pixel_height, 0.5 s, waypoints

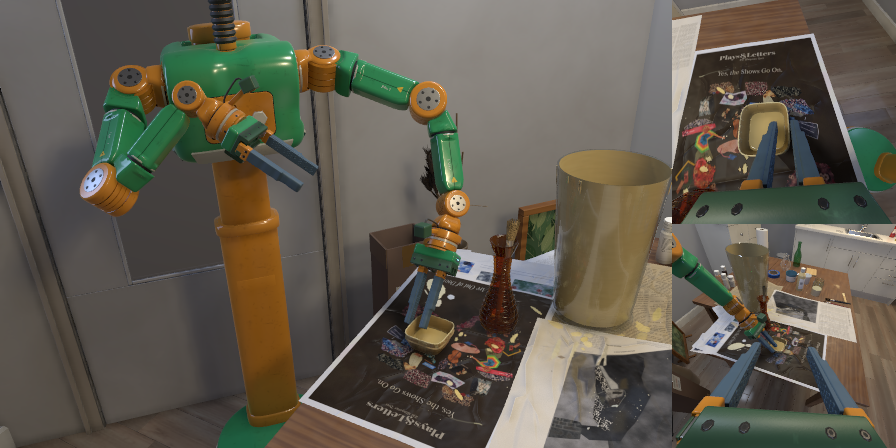R -78 346 907, 80 55 -25, -29 -2 -96, 68. L 110 635 883, -37 76 -54, -83 1 56, 18. Camera 673, -3 44 90, 100 6 0

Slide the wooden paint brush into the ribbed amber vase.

R302174328500500500500 L417311054501500500512
